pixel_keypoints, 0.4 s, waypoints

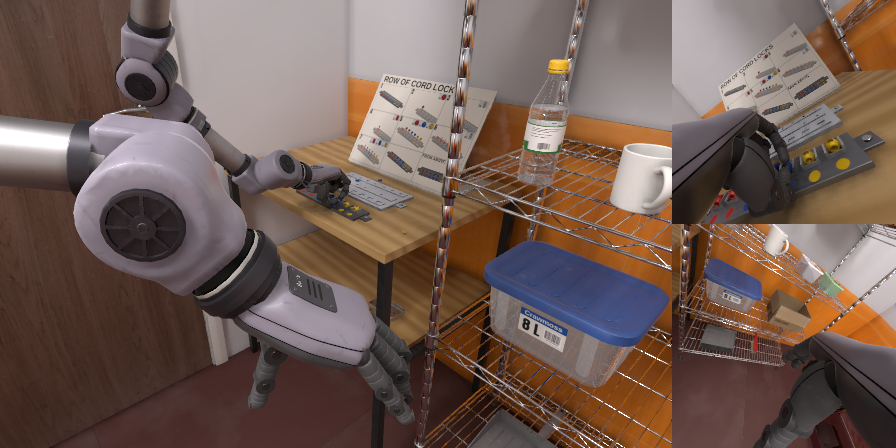R -9 144 385, 1 89 45, 98 -9 15, 96, tips 15 -12 123, 26 105 124, 5 106 125, -16 106 122, -40 102 103. L 9 -61 1121, 35 66 66, -58 71 -41, 0, tips 15 -34 108, 22 -54 110, 5 -44 67, -11 -41 60, -27 -39 54. Base. Camera 1273, -1 -89 -45

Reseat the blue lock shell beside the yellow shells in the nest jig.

R485572498423755500551726500t500500500i500500500r500500500 L491402507499465497506456502t501495498i500503498m500500499r500500500l500500500 B500500500
